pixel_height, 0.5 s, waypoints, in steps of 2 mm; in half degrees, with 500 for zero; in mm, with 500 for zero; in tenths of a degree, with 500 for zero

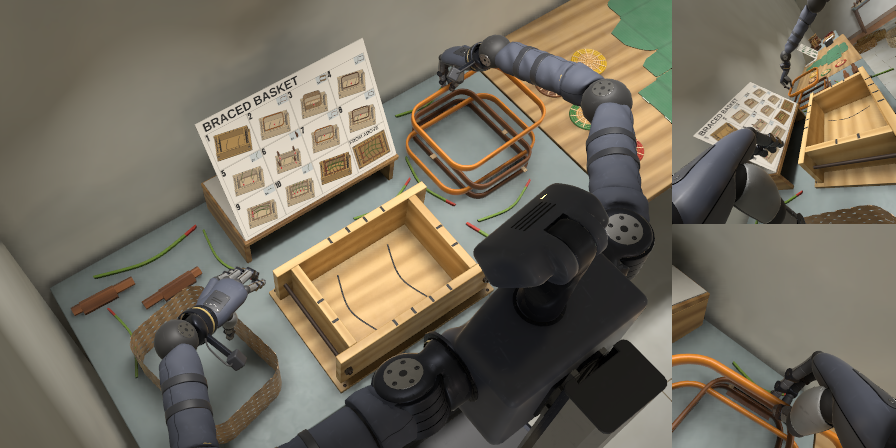R 279 1498 1307, 0 100 0, -58 0 81, 0, tips 14 37 124, 26 52 125, 6 53 125, -10 43 56, -21 38 54. L -177 1384 647, 15 95 27, -46 31 -83, 96, tips 15 12 123, 21 -106 124, 4 -106 125, -13 -107 122, -28 -104 102. Base. Camera 2410, 0 86 52, 100 0 0

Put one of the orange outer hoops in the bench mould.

R449077468501500501500t503531485i495488495m499484491r500500500l501500500 L243307513500500500500
